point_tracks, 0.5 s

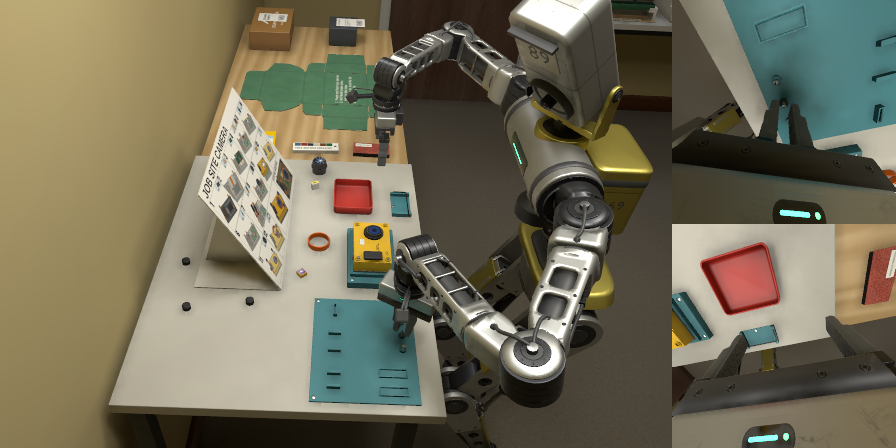R 115 -197 1453, -4 74 67, 2 -67 74, 110. L 136 208 1140, -4 74 67, -86 -36 36, 15. Base. Camera 942, 4 -74 -67
0: (384.5, 105.6, 1.373)
1: (380.8, 161.5, 1.405)
2: (378.8, 132.8, 1.502)
10: (409.8, 286.0, 1.060)
11: (394.5, 322.2, 1.146)
12: (410.1, 329.6, 1.134)
base: (0.000, 0.000, 0.000)

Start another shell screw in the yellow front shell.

0: (384.6, 105.6, 1.373)
1: (380.9, 161.5, 1.405)
2: (378.8, 132.8, 1.502)
10: (409.3, 288.6, 1.065)
11: (397.4, 326.0, 1.148)
12: (406.3, 330.2, 1.141)
